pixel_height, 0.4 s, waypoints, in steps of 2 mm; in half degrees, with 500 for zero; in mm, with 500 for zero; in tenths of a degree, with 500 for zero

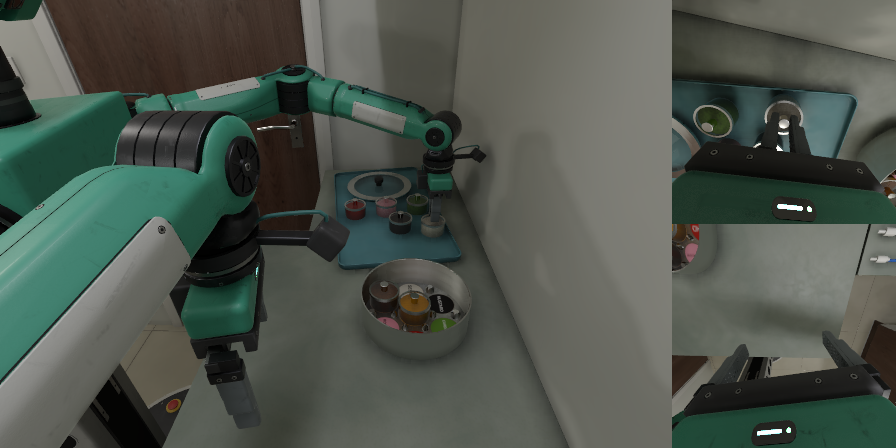R -107 300 233, 0 100 0, 12 0 -99, 110. L 205 469 754, 0 100 1, -8 1 -100, 15. Base. Camera 1376, -4 54 84, 100 8 0

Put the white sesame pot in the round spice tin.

R252355538 L433209460500500500485 B500500500
